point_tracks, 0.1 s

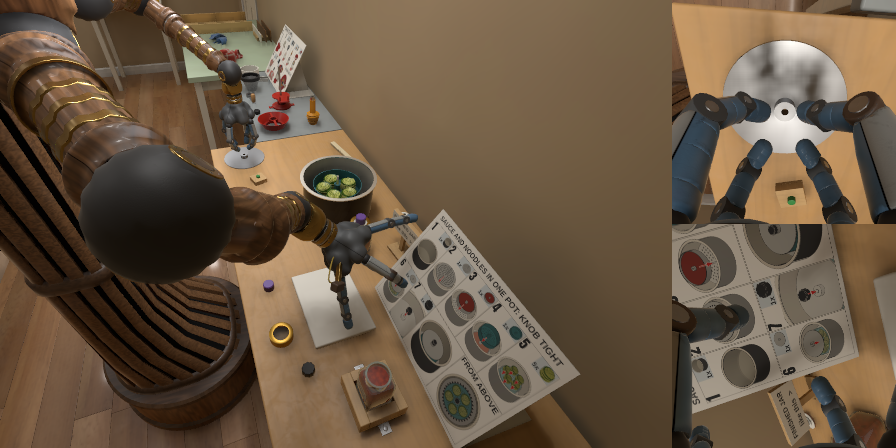R 118 117 809, 74 51 44, -41 -18 89, 99, tips 0 -59 179, 146 0 157, 0 59 179, -146 0 157. L -386 -329 1400, -4 73 68, 35 -63 69, 44, tips 0 31 179, 32 0 179, 0 -32 178, -32 0 179. Base. Camera 804, 3 -73 -69
0: (348.3, 248.6, 0.756)
1: (399.5, 280.8, 0.756)
2: (372.2, 265.3, 0.862)
3: (0.000, -0.059, 0.179)
4: (0.146, 0.000, 0.157)
5: (0.000, 0.059, 0.179)
6: (-0.146, 0.000, 0.157)
10: (236.2, 115.3, 1.318)
11: (245.1, 139.3, 1.422)
12: (236.7, 146.6, 1.378)
13: (0.000, 0.031, 0.179)
14: (0.032, 0.000, 0.179)
15: (0.000, -0.032, 0.178)
16: (-0.032, 0.000, 0.179)
base: (0.000, 0.000, 0.000)

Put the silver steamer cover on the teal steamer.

0: (348.4, 248.5, 0.756)
1: (399.7, 280.7, 0.756)
2: (372.3, 265.2, 0.862)
3: (0.000, -0.060, 0.179)
5: (0.000, 0.060, 0.179)
6: (-0.146, 0.000, 0.158)
10: (237.9, 123.1, 1.338)
11: (246.0, 146.7, 1.439)
12: (239.1, 153.0, 1.402)
13: (0.000, 0.028, 0.177)
14: (0.026, 0.000, 0.176)
15: (0.000, -0.027, 0.177)
16: (-0.026, 0.000, 0.176)
